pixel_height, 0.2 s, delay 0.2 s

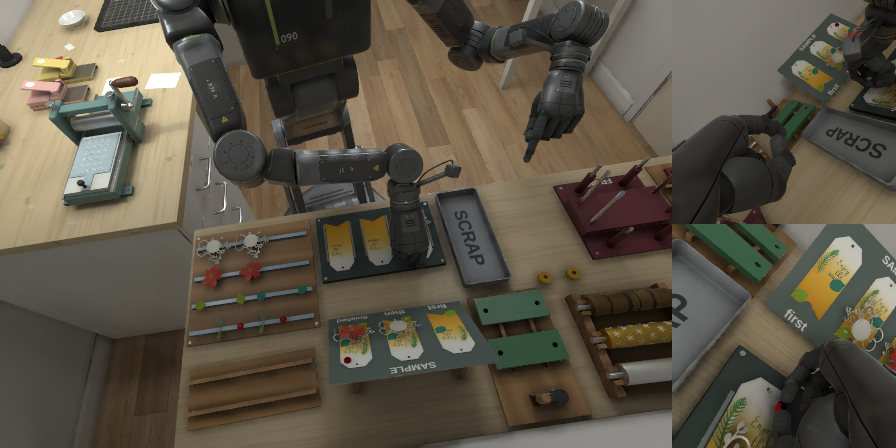R 105 739 346, 0 100 0, 13 1 -99, 2, tips 18 34 106, 19 58 109, 7 44 67, -10 42 60, -22 40 54. L 358 585 515, -9 96 -26, 29 28 92, 0, tips 33 -78 94, 29 -110 122, 6 -40 64, -10 -38 59, -22 -38 55. Base. Camera 747, -8 86 50, 100 9 0

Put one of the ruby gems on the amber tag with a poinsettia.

R411253001500500500498t500502498i501496498m500501499r500501498l500501499 L532141162t500500500i500500500m500500500r500500500l500500500 B500500500
